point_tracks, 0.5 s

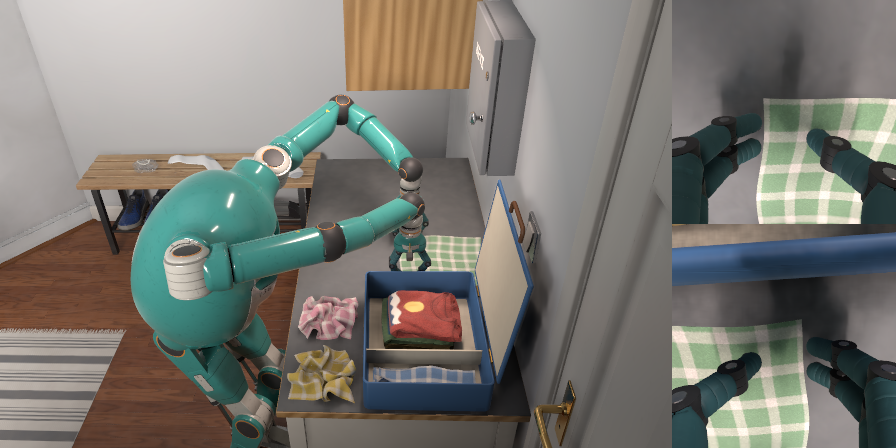R 213 144 1732, 5 82 57, -100 0 8, 36, tips 0 -27 146, 12 26 147, -12 26 147. L 229 28 1890, 4 80 60, 100 1 -8, 36, tips 0 27 145, 12 -26 146, -12 -26 146. Base. Camera 1187, -4 -80 -59
0: (409.1, 239.2, 1.664)
1: (417.8, 272.5, 1.730)
2: (398.4, 272.4, 1.734)
3: (0.000, -0.027, 0.146)
4: (0.012, 0.026, 0.147)
5: (-0.012, 0.026, 0.147)
10: (408.4, 200.7, 1.818)
11: (416.1, 232.0, 1.887)
12: (398.3, 231.8, 1.892)
13: (0.000, 0.027, 0.145)
14: (0.012, -0.026, 0.146)
15: (-0.012, -0.026, 0.146)
base: (0.000, 0.000, 0.000)

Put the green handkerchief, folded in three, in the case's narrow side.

0: (408.8, 243.8, 1.674)
1: (417.6, 276.8, 1.740)
2: (398.2, 276.7, 1.744)
10: (408.4, 204.9, 1.828)
11: (416.0, 235.9, 1.897)
12: (398.4, 235.7, 1.901)
13: (0.000, 0.028, 0.145)
